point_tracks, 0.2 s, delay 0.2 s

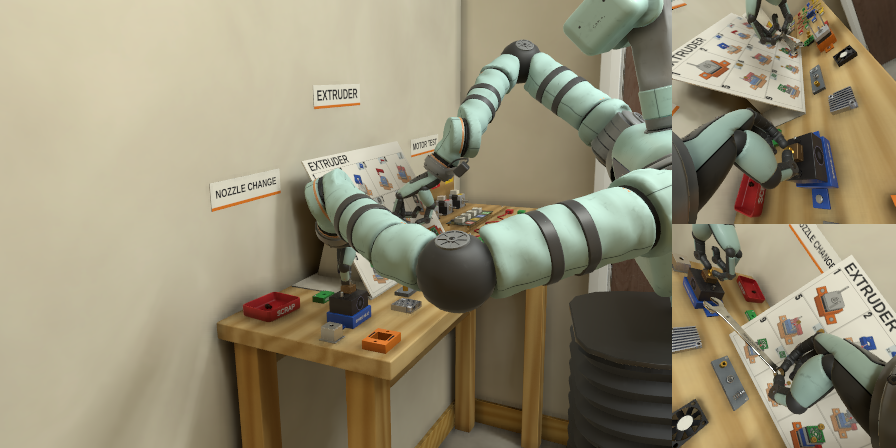R 155 6 1227, 5 98 22, -98 0 19, 0, tips 15 29 91, 15 49 92, 5 29 64. L 19 104 1063, 4 96 27, -3 27 -96, 0, tips 14 -30 90, 16 -47 92, 5 -32 59. Base. Camera 404, -4 -97 -22
0: (410.7, 166.9, 1.201)
1: (416.7, 226.0, 1.225)
2: (406.8, 226.0, 1.229)
3: (0.015, 0.029, 0.091)
4: (0.015, 0.049, 0.092)
5: (0.005, 0.029, 0.064)
10: (343.1, 216.3, 1.031)
11: (345.6, 284.5, 1.053)
12: (345.8, 280.4, 1.073)
13: (0.014, -0.030, 0.090)
14: (0.016, -0.047, 0.092)
15: (0.005, -0.032, 0.059)
base: (0.000, 0.000, 0.000)

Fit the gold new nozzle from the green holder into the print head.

3: (0.019, 0.055, 0.070)
4: (0.022, 0.025, 0.070)
10: (342.3, 217.2, 1.032)
11: (344.3, 285.4, 1.054)
12: (347.5, 281.3, 1.073)
13: (0.016, -0.039, 0.085)
14: (0.018, -0.039, 0.087)
15: (0.005, -0.032, 0.060)
